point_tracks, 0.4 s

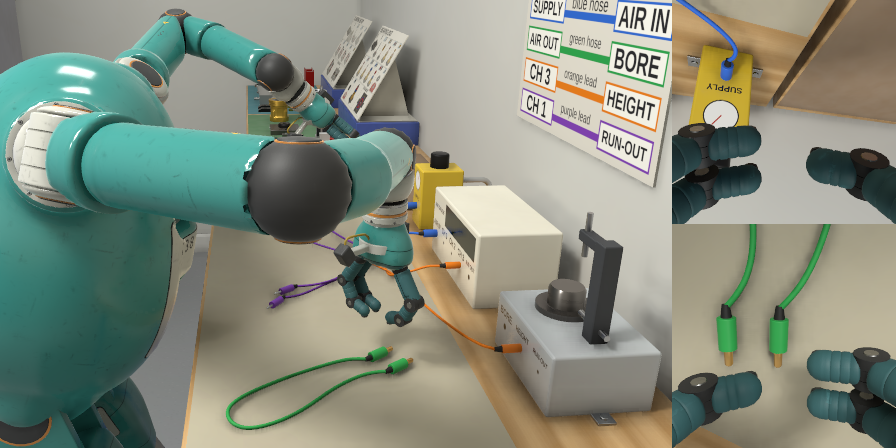R 62 132 970, -1 93 36, -71 -26 66, 23, tips 0 -20 129, 12 20 130, -12 20 130. L 34 -168 1471, 65 54 54, -40 -35 84, 23, tips 0 20 129, 12 -20 131, -12 -19 130. Base. Camera 512, 2 -94 -34
0: (382.6, 237.7, 0.927)
1: (391.0, 322.9, 0.956)
2: (367.8, 312.0, 0.984)
3: (0.000, -0.020, 0.129)
4: (0.012, 0.020, 0.130)
5: (-0.012, 0.020, 0.130)
10: (313.4, 108.3, 1.407)
11: (347.0, 141.1, 1.490)
12: (355.6, 146.3, 1.453)
13: (0.000, 0.020, 0.129)
14: (0.012, -0.020, 0.131)
15: (-0.012, -0.019, 0.130)
base: (0.000, 0.000, 0.000)

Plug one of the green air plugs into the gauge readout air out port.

0: (378.2, 252.6, 0.928)
1: (386.7, 337.3, 0.957)
2: (363.6, 326.1, 0.985)
3: (0.000, -0.021, 0.130)
4: (0.012, 0.020, 0.131)
5: (-0.012, 0.019, 0.130)
10: (313.5, 108.3, 1.407)
11: (347.1, 141.1, 1.489)
12: (355.7, 146.3, 1.453)
13: (0.000, 0.021, 0.129)
15: (-0.012, -0.019, 0.131)
